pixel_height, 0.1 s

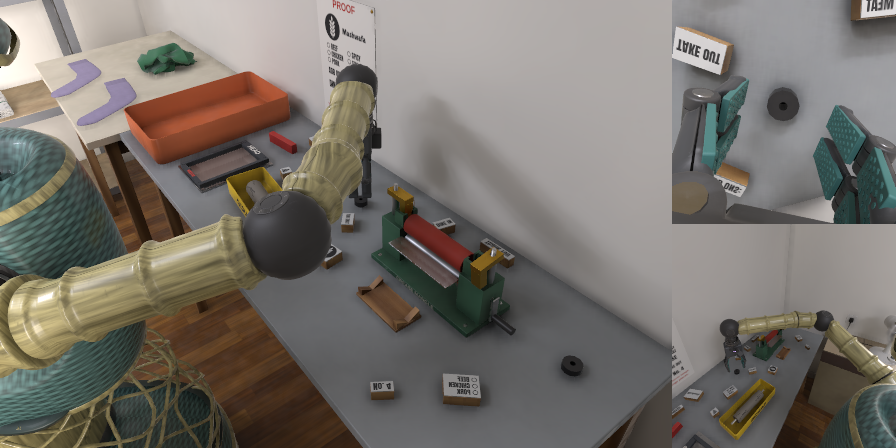R 12 656 1003, -1 100 0, 4 0 100, 67. Camera 722, -4 61 79, 100 6 0

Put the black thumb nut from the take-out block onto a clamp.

R359184057500500500485
